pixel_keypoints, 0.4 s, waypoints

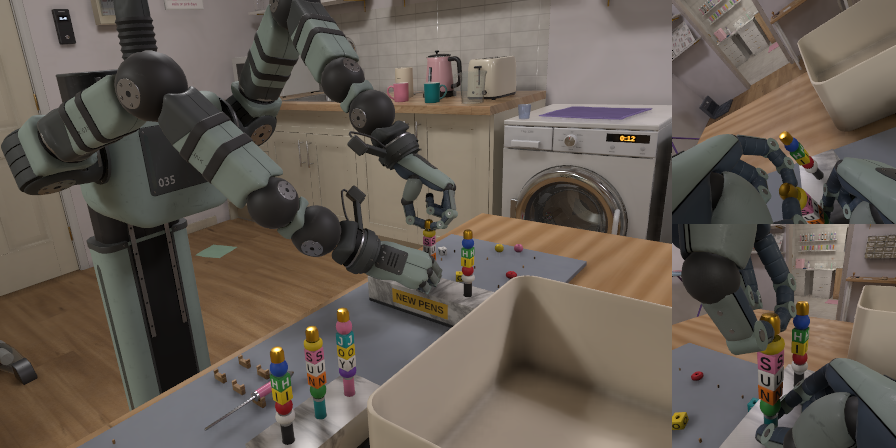R 142 82 792, 51 40 76, 79 13 -60, 2, tips 14 28 104, 13 48 105, 5 38 53, -8 36 47. L 140 10 770, -1 100 10, -94 -4 33, 0, tips 14 -28 90, 21 -46 91, 6 -36 55, -8 -34 50. Base. Camera 410, -8 -94 -32

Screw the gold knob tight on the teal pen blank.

R559536501586577499597580502t500505499i500496499m500499502r500499502 L607388481588507502596511494t503491496i496508495m500499498r500499498 B500500500
